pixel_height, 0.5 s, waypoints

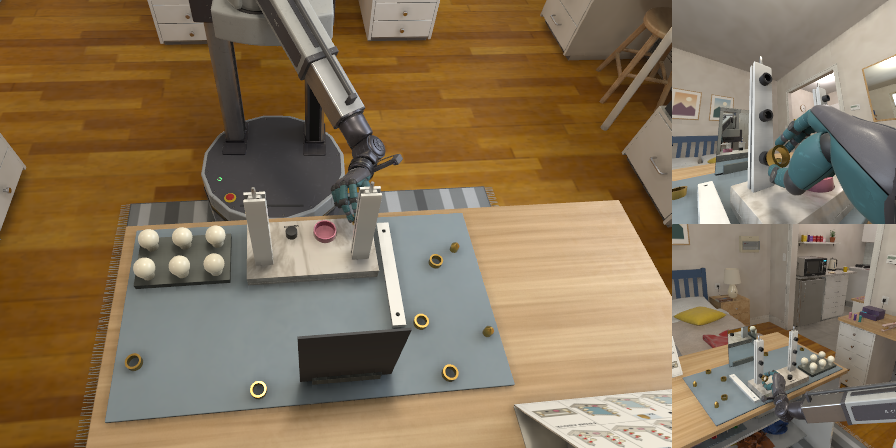R 94 873 612, 10 33 -94, -61 -72 -32, 26, tips 15 25 122, 24 66 123, 6 66 123, -8 30 68, -17 31 61. Base. Camera 973, 4 83 56, 100 -5 0

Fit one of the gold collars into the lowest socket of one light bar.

R359224098498500499484t500506499i499496499m500497499r500499499l501500500 B500500500
